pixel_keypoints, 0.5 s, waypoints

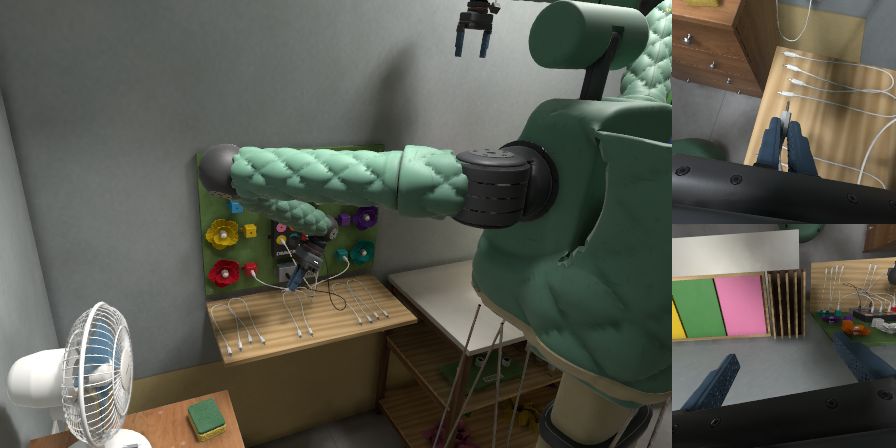R 444 -562 1474, -5 92 38, -83 17 -53, 110. L -139 196 1413, -49 87 -1, -45 -24 86, 10. Base. Camera 906, 5 -92 -38

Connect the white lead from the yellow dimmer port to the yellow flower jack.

R639185499646246500619244500 L462516483441555507438557512 B500500500
